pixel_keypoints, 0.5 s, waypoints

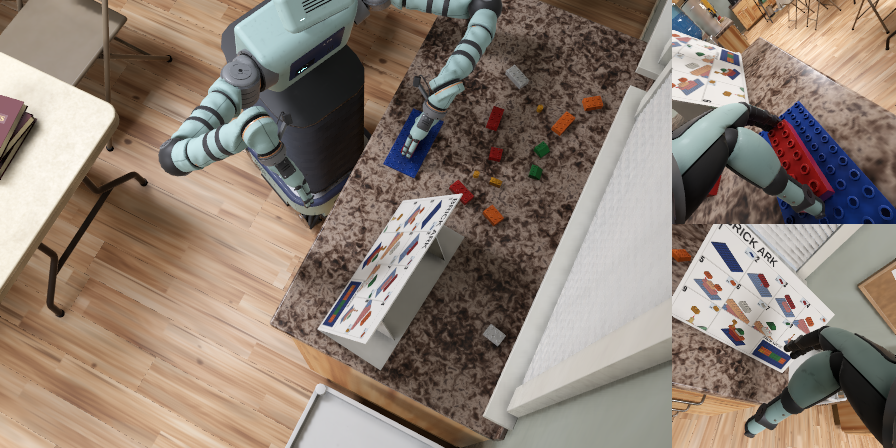R -92 -87 1705, 5 32 95, 62 73 -28, 81, tips 13 -10 103, 18 89 104, 3 90 105. L 214 -235 2009, -8 23 97, 46 -85 24, 81, tips 13 14 102, 18 -90 104, 4 -89 106. Base. Camera 1870, -5 -32 -95

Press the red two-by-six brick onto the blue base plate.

R455412500447419500473465500 L584350503583353502569393503t499488502i499518504m501511501 B500500500
